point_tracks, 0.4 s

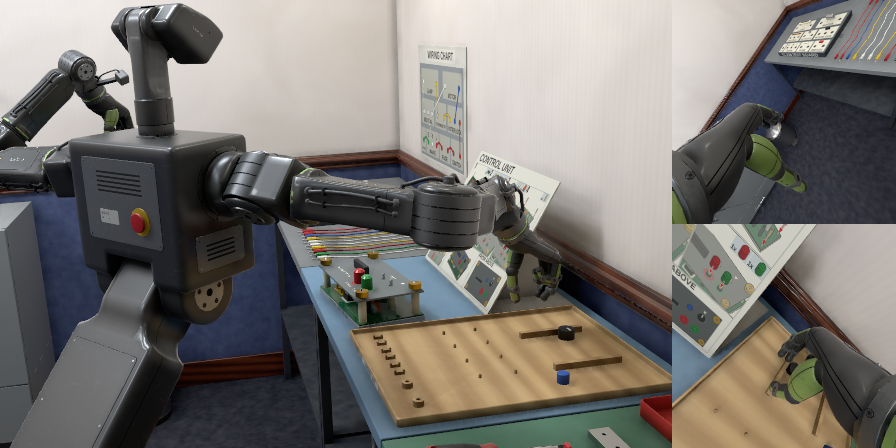R 359 130 1434, -1 97 26, 93 -9 37, 41, tips 15 19 124, 24 75 125, 7 75 125, -10 40 66, -21 39 59. L -522 -186 1862, 5 97 24, -31 25 -92, 96, tips 15 12 123, 21 -106 124, 4 -106 125, -13 -107 122, -28 -104 102. Base. Camera 579, -5 -97 -25
0: (533.1, 230.9, 1.403)
1: (514.5, 295.1, 1.422)
2: (541.7, 291.1, 1.445)
3: (0.015, 0.019, 0.124)
4: (0.024, 0.075, 0.125)
5: (0.007, 0.075, 0.125)
6: (-0.010, 0.040, 0.066)
7: (-0.021, 0.039, 0.059)
10: (112.9, 95.6, 1.833)
11: (104.6, 149.6, 1.809)
12: (131.9, 142.2, 1.915)
13: (0.015, 0.012, 0.123)
14: (0.021, -0.106, 0.124)
15: (0.004, -0.106, 0.125)
16: (-0.013, -0.107, 0.122)
17: (-0.028, -0.104, 0.102)
base: (0.000, 0.000, 0.000)

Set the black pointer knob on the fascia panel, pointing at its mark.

0: (556.3, 237.8, 1.393)
1: (537.8, 301.9, 1.418)
2: (570.1, 299.9, 1.423)
4: (0.024, 0.074, 0.125)
5: (0.007, 0.075, 0.126)
6: (-0.010, 0.040, 0.067)
10: (113.0, 95.6, 1.833)
11: (104.7, 149.6, 1.809)
12: (132.0, 142.2, 1.915)
